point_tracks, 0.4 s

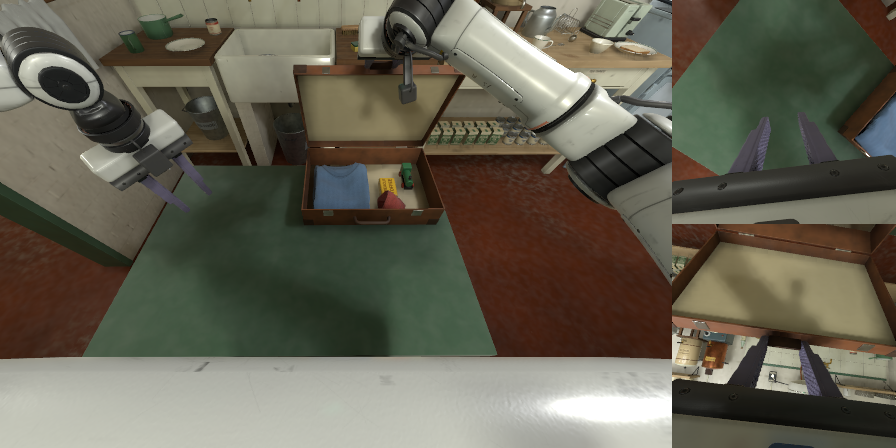R 102 -365 502, 0 -41 91, -100 0 0, 50. L -303 -58 478, 0 42 91, 65 -69 32, 45. Base. Head 0 55. Camera 560, 0 -57 -82
0: (393.5, 42.9, 0.392)
1: (396.3, 60.0, 0.502)
2: (365.1, 60.0, 0.502)
10: (150.7, 157.4, 0.369)
11: (205.5, 186.3, 0.488)
12: (179.6, 206.1, 0.468)
base: (0.000, 0.000, 0.000)
head: (0.000, 0.960)

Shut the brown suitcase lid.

0: (393.6, 45.3, 0.393)
1: (395.7, 62.4, 0.503)
2: (365.9, 62.4, 0.503)
10: (151.0, 157.6, 0.370)
11: (205.7, 186.4, 0.489)
12: (179.8, 206.2, 0.468)
